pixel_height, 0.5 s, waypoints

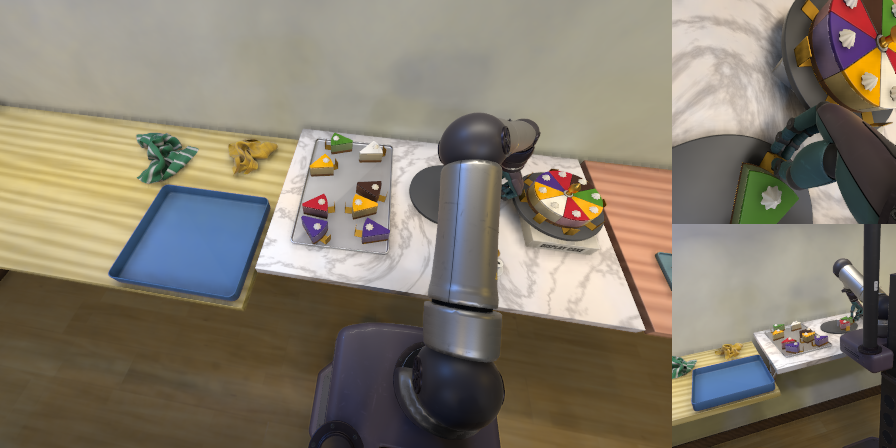R 481 702 557, -36 93 4, 92 36 -14, 3, tips 15 37 124, 24 56 125, 6 55 125, -10 43 56, -22 42 51. Base. Camera 740, 0 85 53, 100 0 0

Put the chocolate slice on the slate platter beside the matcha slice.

R486181092500501499502i500501500m500502500r500499502l500499502 B500500500
